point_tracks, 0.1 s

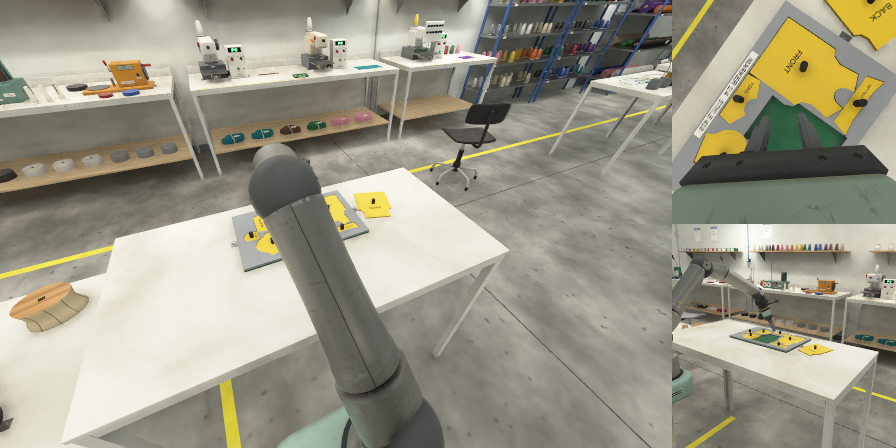R -111 -56 898, 18 43 89, 90 29 -32, 39. Base. Camera 631, 0 -75 -66
0: (291.9, 188.0, 0.792)
1: (295.9, 204.7, 0.907)
2: (310.4, 209.2, 0.889)
base: (0.000, 0.000, 0.000)

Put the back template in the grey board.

0: (305.9, 184.1, 0.809)
1: (310.0, 200.7, 0.925)
2: (323.6, 205.9, 0.902)
